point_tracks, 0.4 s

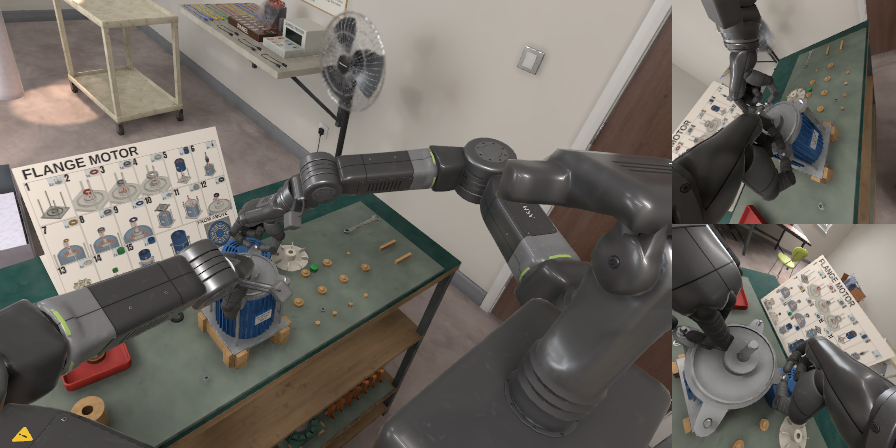R -161 52 895, -15 76 63, -97 -25 6, 6, tips 17 31 107, 18 62 108, 7 43 68, -10 41 58, -22 39 53. L -173 140 782, -16 72 67, -14 66 -74, 6, tips 17 -32 106, 19 -60 107, 6 -45 63, -10 -42 56, -22 -42 51. Base. Camera 1664, 17 -76 -62
0: (257.5, 201.3, 0.819)
1: (261.2, 250.3, 0.894)
2: (248.7, 247.0, 0.896)
3: (0.017, 0.031, 0.107)
4: (0.018, 0.062, 0.108)
5: (0.007, 0.043, 0.068)
6: (-0.010, 0.041, 0.058)
7: (-0.022, 0.039, 0.053)
10: (237.3, 256.4, 0.701)
11: (234.4, 308.0, 0.773)
12: (238.7, 296.6, 0.792)
13: (0.017, -0.032, 0.106)
14: (0.019, -0.060, 0.107)
15: (0.006, -0.045, 0.063)
16: (-0.010, -0.042, 0.056)
17: (-0.022, -0.042, 0.051)
base: (0.000, 0.000, 0.000)

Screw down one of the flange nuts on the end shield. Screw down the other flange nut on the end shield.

0: (258.8, 201.0, 0.820)
1: (260.2, 247.8, 0.899)
2: (247.4, 248.9, 0.890)
3: (0.017, 0.032, 0.106)
5: (0.007, 0.043, 0.069)
6: (-0.010, 0.041, 0.060)
7: (-0.022, 0.039, 0.055)
10: (238.8, 256.8, 0.702)
11: (237.5, 308.3, 0.774)
12: (233.7, 296.6, 0.790)
14: (0.018, -0.061, 0.109)
16: (-0.010, -0.041, 0.056)
